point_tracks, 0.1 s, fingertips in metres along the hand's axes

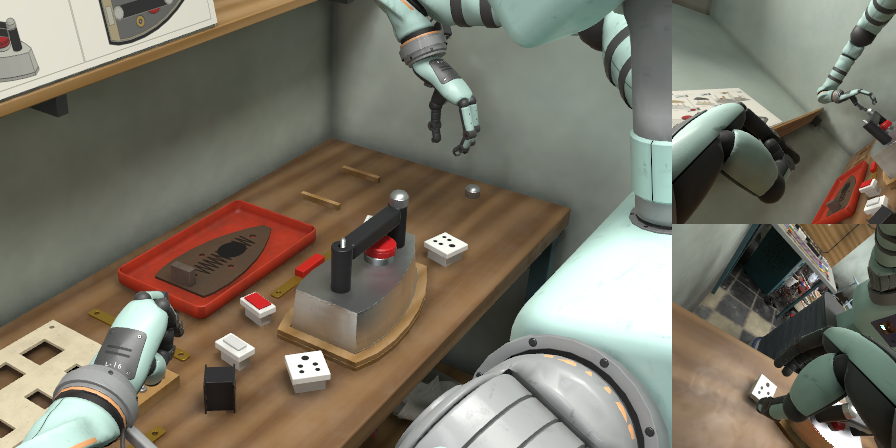R 157 -115 1253, -4 88 47, 61 39 -69, 35, tips 12 15 105, 20 63 105, 6 63 105. L -146 95 815, 17 6 98, -14 99 -4, 0, tips 18 -37 67, 15 -39 104, 5 -37 62. Base. Camera 650, 3 -87 -49
0: (457.0, 55.8, 1.196)
1: (434.6, 133.3, 1.272)
2: (462.3, 146.5, 1.234)
3 thumb: (0.012, 0.015, 0.105)
4 index: (0.020, 0.063, 0.105)
5 middle: (0.006, 0.063, 0.105)
10: (119.8, 337.3, 0.697)
11: (171.4, 339.7, 0.815)
12: (174.6, 317.6, 0.815)
13 thumb: (0.018, -0.037, 0.067)
14 index: (0.015, -0.039, 0.104)
15 middle: (0.005, -0.037, 0.062)
base: (0.000, 0.000, 0.000)

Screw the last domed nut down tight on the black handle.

0: (471.7, 56.6, 1.249)
1: (445.7, 132.3, 1.319)
2: (480.7, 141.0, 1.295)
5 middle: (0.006, 0.063, 0.106)
10: (119.5, 337.5, 0.697)
11: (171.3, 339.8, 0.814)
12: (174.5, 317.7, 0.815)
14 index: (0.015, -0.039, 0.105)
15 middle: (0.005, -0.036, 0.062)
